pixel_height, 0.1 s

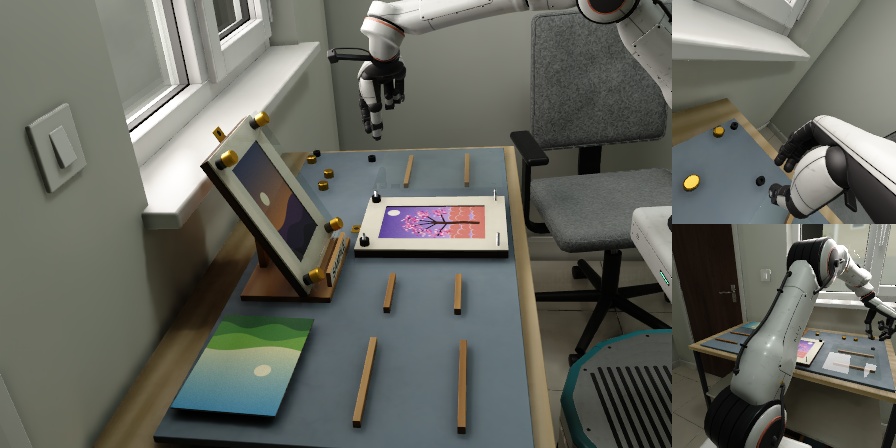R 37 538 1488, -1 100 -3, -8 2 100, 30, tips 21 41 177, 34 92 178, 9 92 178, -14 57 94, -30 55 85. Base. Camera 632, -5 47 88, 99 10 0

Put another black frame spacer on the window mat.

R374129089501499499501t500500500i500500500r500500500l500500500 B500500500
